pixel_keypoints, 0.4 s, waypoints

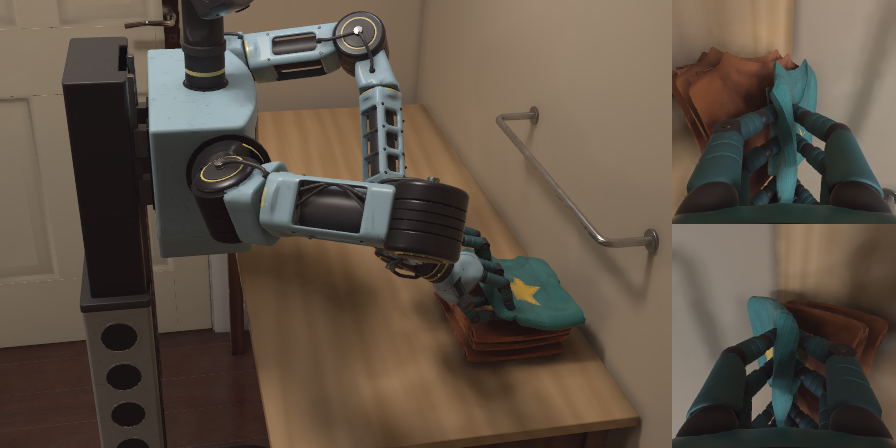R 273 128 1447, 78 44 44, -60 74 32, 2, tips 19 -7 132, 19 11 131, -19 10 129, -19 -10 131. L 251 73 1540, 77 45 45, 61 -73 -31, 3, tips 19 9 131, 19 -10 130, -19 -6 127, -19 14 129. Base. Camera 1732, 3 -86 -52

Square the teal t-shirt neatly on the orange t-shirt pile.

R605573500660612500653623499t500526483i500464476m500470480r500536474 L586519501638558501631569500t500475485i500534476m500525483r500470482 B500500500
